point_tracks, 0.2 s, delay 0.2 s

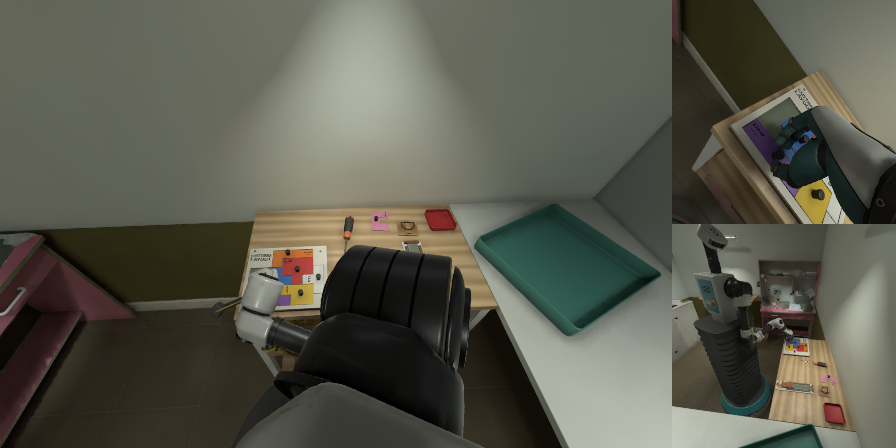R -204 212 766, 4 67 74, -43 -66 62, 23, tips 15 27 124, 24 64 126, 6 67 125, -10 41 61, -22 40 55. Base. Head -68 47. Camera 749, 0 -68 -74
0: (253.0, 274.5, 0.678)
1: (266.0, 303.1, 0.753)
2: (262.1, 290.6, 0.780)
3: (0.015, 0.027, 0.124)
4: (0.024, 0.064, 0.126)
5: (0.006, 0.067, 0.125)
6: (-0.010, 0.041, 0.061)
7: (-0.022, 0.040, 0.055)
base: (0.000, 0.000, 0.000)
head: (-1.195, 0.827)

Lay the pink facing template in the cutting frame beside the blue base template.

0: (272.2, 249.4, 0.705)
1: (281.4, 280.8, 0.776)
2: (279.7, 267.3, 0.808)
3: (0.015, 0.026, 0.124)
4: (0.023, 0.068, 0.126)
5: (0.006, 0.069, 0.126)
6: (-0.010, 0.040, 0.065)
7: (-0.022, 0.040, 0.058)
base: (0.000, 0.000, 0.001)
